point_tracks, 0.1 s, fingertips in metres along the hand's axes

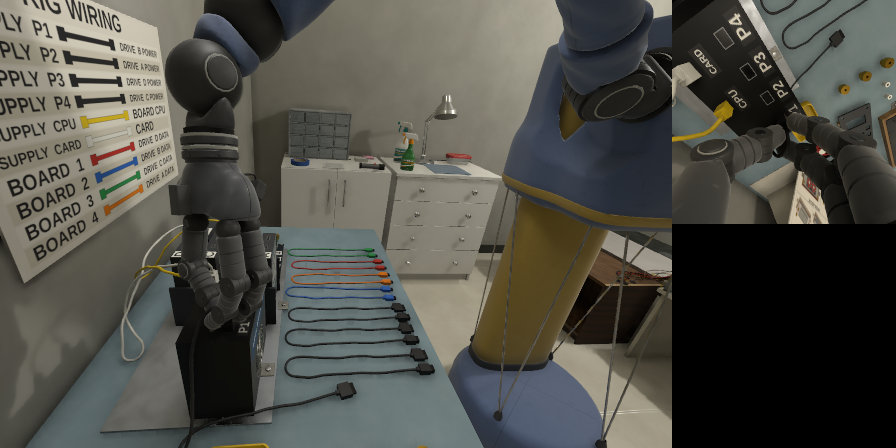R -139 104 368, 1 99 17, 87 7 -48, 0, tips 0 -10 175, 15 12 179, -15 2 176. Base. Camera 1231, 7 -91 -41
0: (214.4, 210.6, 0.349)
1: (216.1, 305.9, 0.373)
2: (227.3, 309.4, 0.364)
3 thumb: (0.000, -0.010, 0.175)
4 index: (0.015, 0.012, 0.179)
5 middle: (-0.015, 0.002, 0.176)
base: (0.000, 0.000, 0.000)

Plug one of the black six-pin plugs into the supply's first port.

0: (214.6, 210.8, 0.349)
1: (216.2, 306.1, 0.374)
2: (227.5, 309.5, 0.364)
3 thumb: (0.000, -0.009, 0.175)
4 index: (0.015, 0.007, 0.177)
5 middle: (-0.015, 0.005, 0.177)
